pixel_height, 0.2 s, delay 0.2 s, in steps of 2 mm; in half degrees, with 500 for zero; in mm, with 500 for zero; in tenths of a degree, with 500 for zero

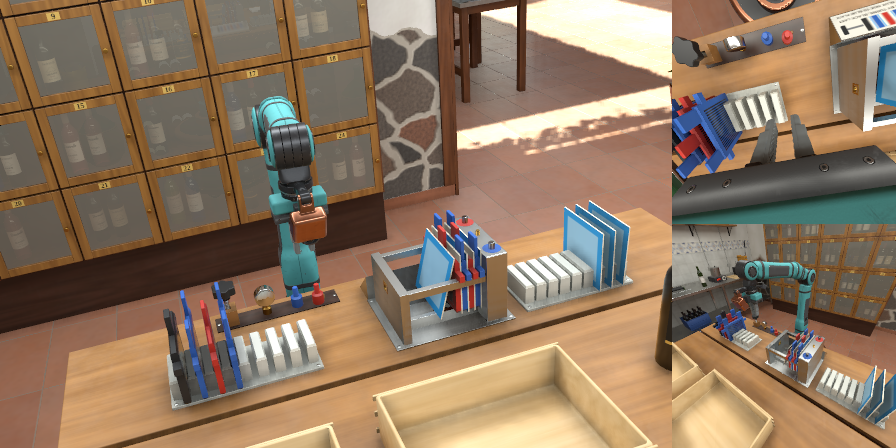R -148 691 1236, -2 100 0, 96 2 27, 20. Base. Camera 1829, -5 46 88, 99 12 0

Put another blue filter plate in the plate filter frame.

R249254571499500499500 B500500500
